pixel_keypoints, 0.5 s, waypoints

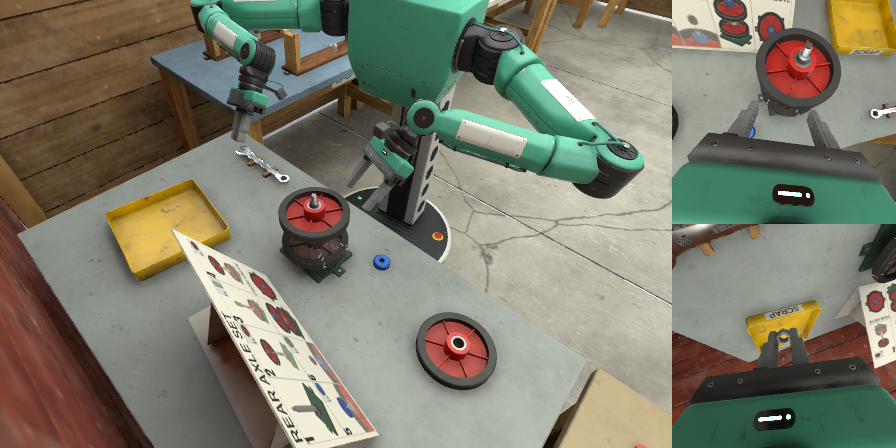R -261 -234 1033, -29 94 18, 71 34 -61, 18. L 53 -68 860, -60 72 35, -44 -66 61, 73. Base. Camera 764, 2 -68 -73

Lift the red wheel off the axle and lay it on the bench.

R413301500400367495404369505 L533372446487417454503457449 B500500500
